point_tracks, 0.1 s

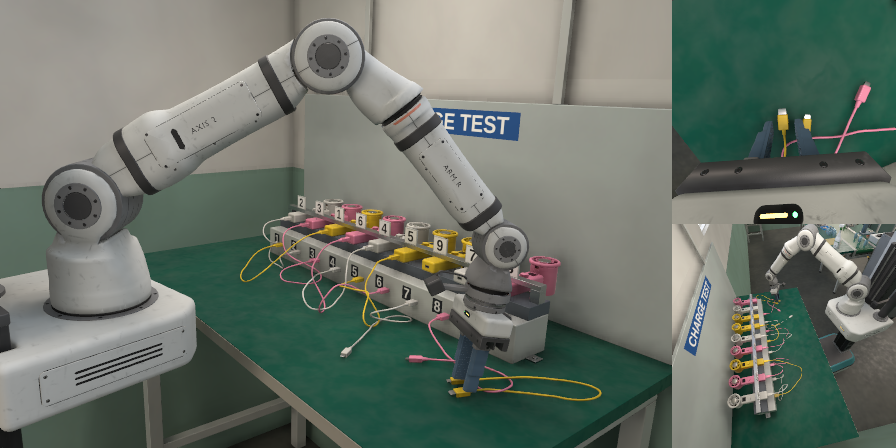R 205 244 899, -19 96 19, -22 -23 95, 30. Base. Camera 472, 2 -97 -23
0: (482.3, 306.0, 0.876)
1: (471.4, 384.6, 0.875)
2: (457.6, 369.1, 0.923)
base: (0.000, 0.000, 0.000)

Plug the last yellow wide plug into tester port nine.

0: (481.8, 314.1, 0.879)
1: (470.6, 392.4, 0.878)
2: (457.3, 376.4, 0.926)
